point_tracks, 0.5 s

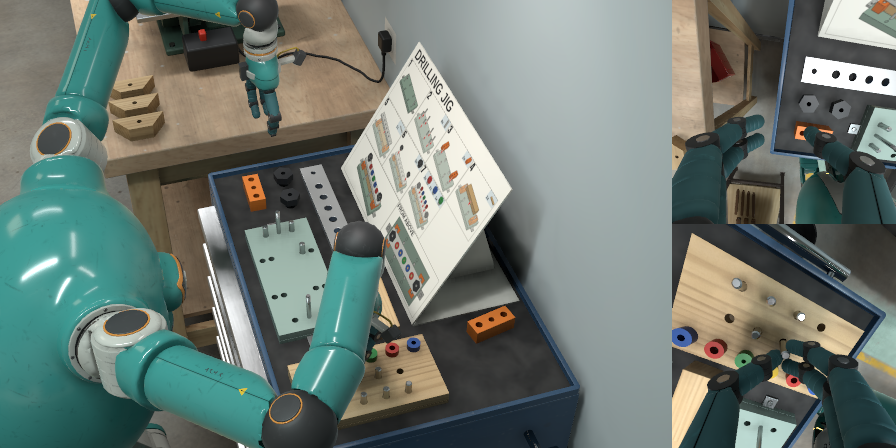R 28 216 1599, -2 79 62, -69 43 -58, 0, tips 0 -10 145, 12 10 147, -12 4 145. L -129 -196 1940, 2 72 69, 37 64 -68, 43, tips 0 31 145, 12 -29 147, -12 -29 147. Base. Camera 1313, -2 -73 -69
0: (356.0, 306.0, 1.525)
1: (357.6, 360.3, 1.604)
2: (348.7, 367.0, 1.593)
3: (0.000, -0.010, 0.145)
4: (0.012, 0.010, 0.147)
5: (-0.012, 0.004, 0.145)
10: (261.2, 64.4, 1.857)
11: (271.3, 127.3, 1.919)
12: (260.5, 108.2, 1.962)
13: (0.000, 0.031, 0.145)
14: (0.012, -0.029, 0.147)
15: (-0.012, -0.029, 0.147)
base: (0.000, 0.000, 0.000)

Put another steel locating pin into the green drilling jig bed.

0: (317.2, 269.9, 1.545)
1: (321.3, 325.0, 1.626)
2: (314.4, 332.5, 1.612)
3: (0.000, -0.006, 0.144)
4: (0.012, 0.004, 0.145)
5: (-0.012, 0.005, 0.146)
10: (261.2, 64.3, 1.857)
11: (271.4, 127.3, 1.919)
12: (260.5, 108.0, 1.962)
13: (0.000, 0.031, 0.146)
14: (0.012, -0.030, 0.147)
15: (-0.012, -0.030, 0.147)
